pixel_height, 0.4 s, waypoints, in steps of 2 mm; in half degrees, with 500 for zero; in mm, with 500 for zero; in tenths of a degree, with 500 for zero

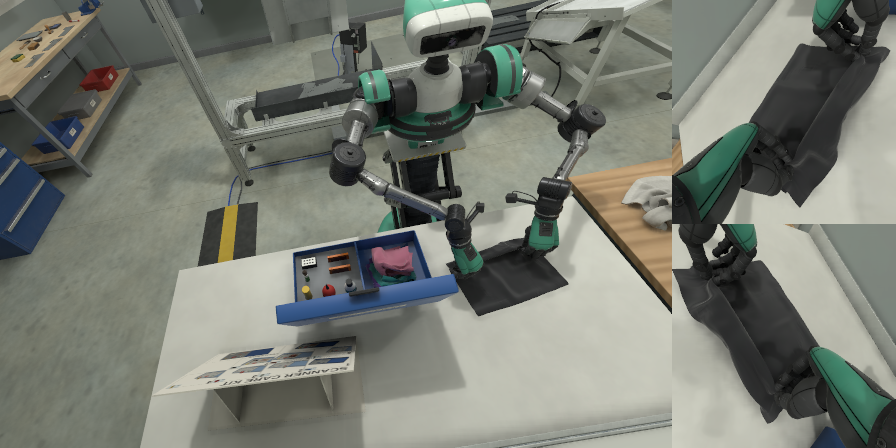R 268 898 485, -16 97 19, 60 25 -76, 0, tips 14 38 124, 21 50 125, 4 49 126, -13 47 121, -27 49 109. L 479 898 541, 4 97 24, 15 -24 96, 0, tips 16 -40 123, 21 -54 125, 4 -55 125, -12 -51 121, -28 -52 109. Base. Camera 1781, -11 78 61, 99 14 0

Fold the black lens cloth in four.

R460266442499500499500t502514495i499491496m500495497r500501501l500500500 L525246442498500501500t500492497i500506498m500503499r500500500l500500500 B500500500
